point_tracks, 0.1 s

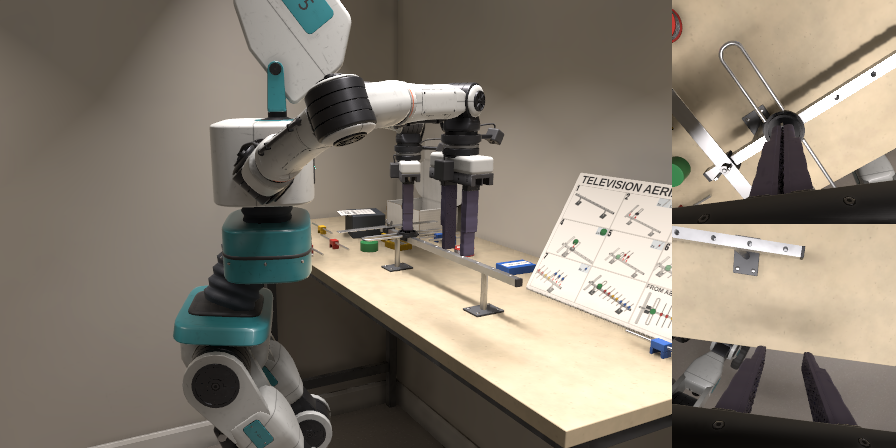R 222 39 1099, 1 98 21, 41 19 -89, 46. L 181 3 1532, 1 98 21, -1 21 -98, 2. Base. Camera 452, -1 -98 -21
0: (458.9, 179.3, 1.074)
1: (446.4, 240.8, 1.128)
2: (467.6, 248.8, 1.070)
10: (407.0, 177.0, 1.507)
11: (407.0, 224.9, 1.521)
12: (406.0, 223.1, 1.543)
base: (0.000, 0.000, 0.000)

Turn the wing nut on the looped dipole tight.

0: (458.8, 179.4, 1.074)
1: (446.4, 240.9, 1.128)
2: (467.6, 248.9, 1.069)
10: (407.2, 177.0, 1.507)
11: (408.0, 226.6, 1.501)
12: (405.4, 221.5, 1.562)
